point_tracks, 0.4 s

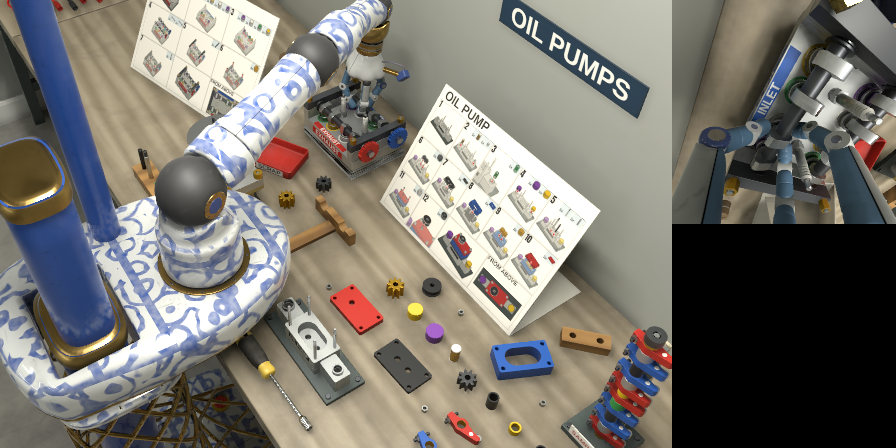R 56 -277 1795, -10 71 69, -82 33 -46, 24, tips 0 -26 146, 14 9 148, -14 9 147. Base. Camera 1236, 1 -67 -74
0: (365.8, 60.0, 1.712)
1: (366.7, 101.9, 1.805)
2: (351.6, 106.8, 1.785)
3: (0.000, -0.026, 0.146)
4: (0.014, 0.009, 0.148)
5: (-0.014, 0.009, 0.147)
base: (0.000, 0.000, 0.000)

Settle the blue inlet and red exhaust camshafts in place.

0: (366.0, 60.0, 1.712)
1: (363.7, 102.9, 1.801)
2: (355.2, 105.6, 1.789)
3: (0.000, -0.018, 0.144)
4: (0.002, 0.001, 0.141)
5: (-0.002, 0.001, 0.141)
